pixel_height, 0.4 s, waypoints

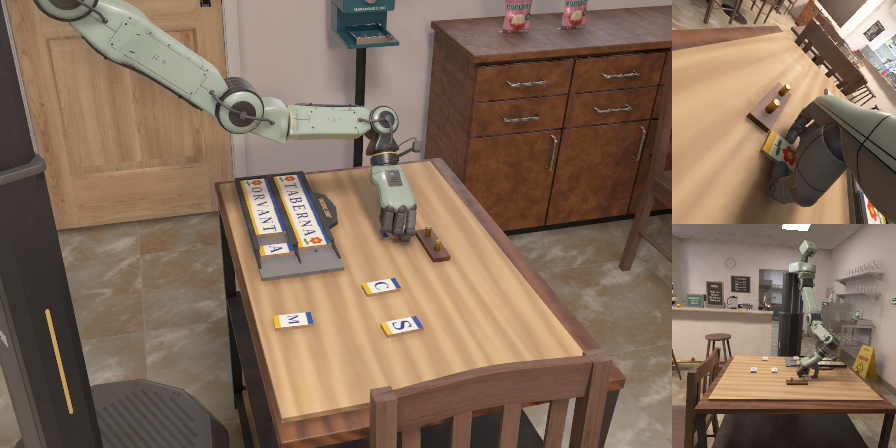R 150 933 1474, -7 100 -5, 31 -3 -95, 18, tips 22 30 128, 23 82 129, 8 52 85, -13 48 76. Base. Camera 944, 1 52 85, 100 -1 0

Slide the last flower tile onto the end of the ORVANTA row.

R395226037500500501485t500507499i501492498m500500495r500501496 B500500500
